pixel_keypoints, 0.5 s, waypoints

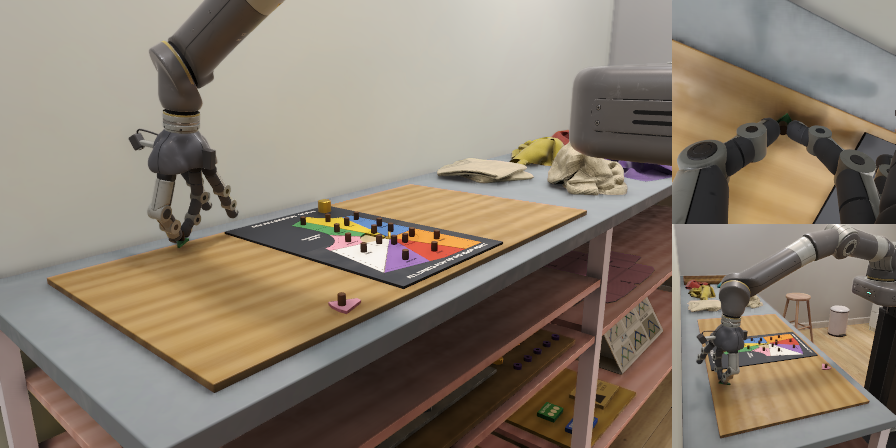R -272 5 1003, -11 92 37, 42 -30 86, 6, tips 0 -16 175, 30 112 167, 0 13 177, -30 113 167. Base. Camera 315, -3 -96 -26

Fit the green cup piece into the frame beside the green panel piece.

R382360499375463498381459494t500509496i500487508m500487495r500487507 B500500500
